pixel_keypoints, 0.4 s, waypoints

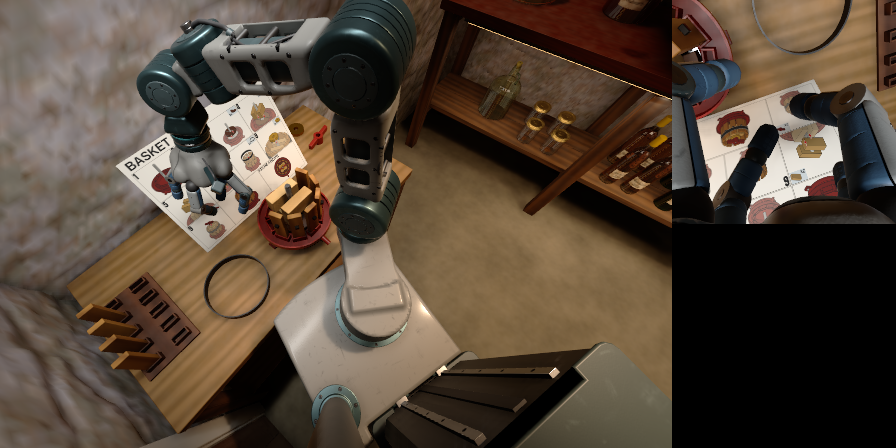R -264 -49 609, -11 59 80, -98 -21 2, 128, tips 0 -60 157, 20 0 158, 0 87 157, -20 0 158. Base. Camera 738, 0 -47 -88

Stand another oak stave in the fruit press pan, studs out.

R307463459346557416320481516t500501500i500500500m500500500r501500500 B500500500
